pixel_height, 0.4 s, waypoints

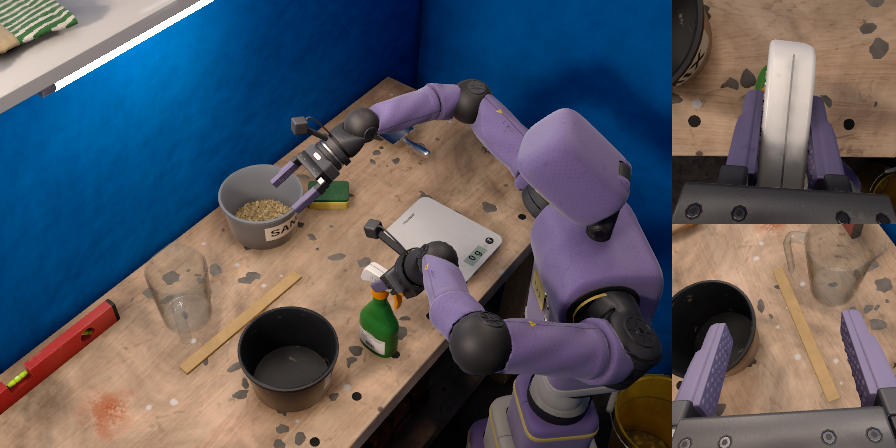R -102 967 992, -75 48 -46, -52 1 85, 68. L 67 1074 875, -44 79 42, 69 0 72, 24. Camera 1277, -1 73 69, 100 2 0

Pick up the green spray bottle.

R287193309500500500500 L379263254500500500477
